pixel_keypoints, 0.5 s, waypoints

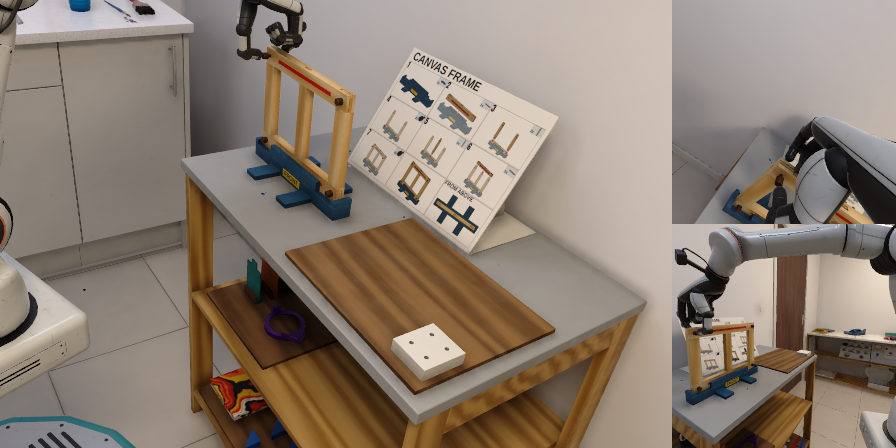R -135 -355 1366, 0 81 58, 83 -32 45, 29, tips 23 32 154, 23 101 156, 9 62 105, -14 57 94, -30 55 85. Base. Camera 671, 10 -84 -52

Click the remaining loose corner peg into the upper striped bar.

R433172504428259505444253502t501508500i500494500m500500500r500500500l500500500
